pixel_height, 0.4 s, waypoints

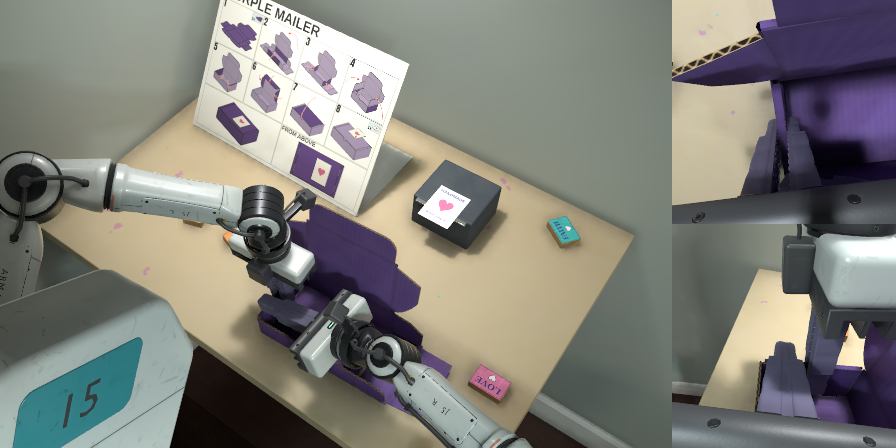R -123 1016 644, -73 35 58, 62 -2 79, 0. L -103 1056 684, 5 99 11, 84 2 -54, 9. Base. Camera 1087, -1 78 62, 100 1 0

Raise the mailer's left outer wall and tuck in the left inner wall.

R269306065496500497500 L282297025500499502498
